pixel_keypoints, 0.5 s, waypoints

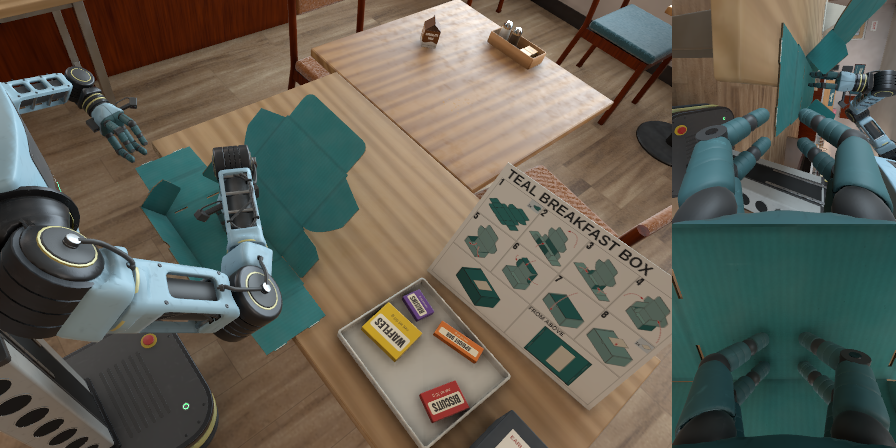R -222 15 1060, -11 59 80, -62 -67 41, 30, tips 18 -23 131, 19 23 131, -19 23 131, -19 -24 131. L -499 -187 1159, 68 73 -2, 37 -37 -86, 29, tips 18 23 131, 19 -23 131, -19 -23 131, -19 23 131. Base. Camera 899, 11 -59 -80

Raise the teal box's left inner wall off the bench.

R399461505407520506398501503t499502500i500500500m500500500r500504500 L283364477316409474315426480t500501501i500500500m500500499r500501500 B500500500
